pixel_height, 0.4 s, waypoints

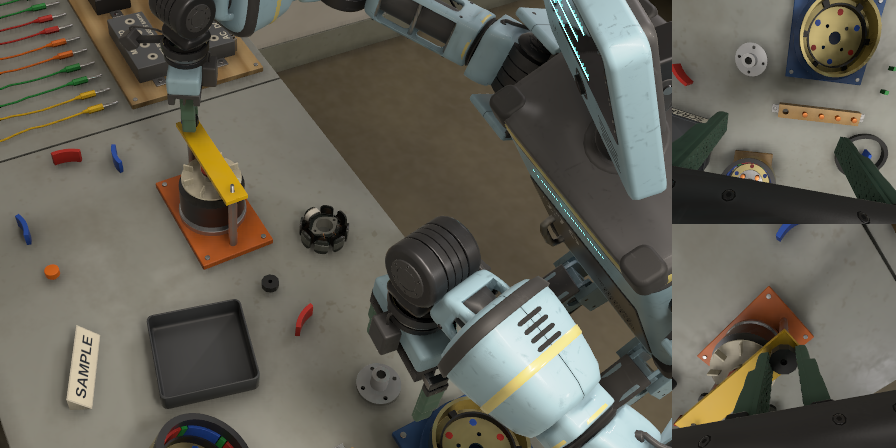R -156 871 936, 0 100 0, -3 0 100, 25. L 147 811 467, -1 100 0, 41 1 -91, 110. Base. Camera 1029, 7 76 64, 100 -9 0

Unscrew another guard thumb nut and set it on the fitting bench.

R189116158501449500516 L398366218 B500500500
